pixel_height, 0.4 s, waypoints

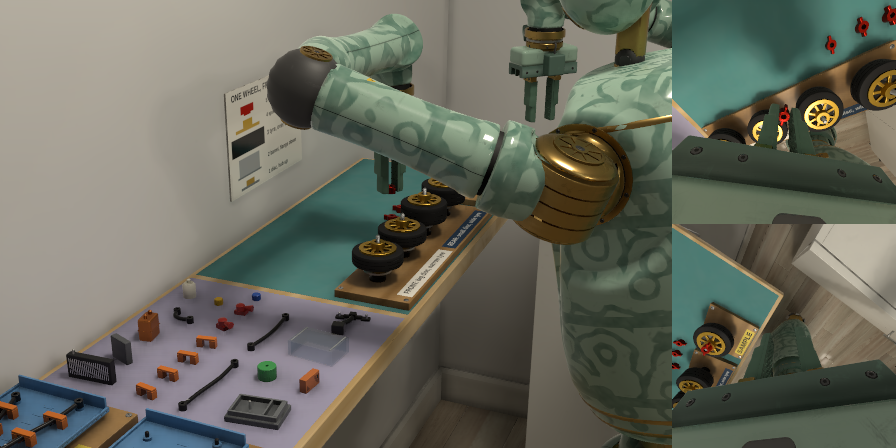R 360 428 1646, 0 100 0, 94 0 35, 29. L 75 456 1348, 0 100 1, 89 -1 45, 14. Camera 558, -1 36 93, 100 1 0

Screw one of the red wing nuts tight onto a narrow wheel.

R539113131501498500500 L401194106499526500494
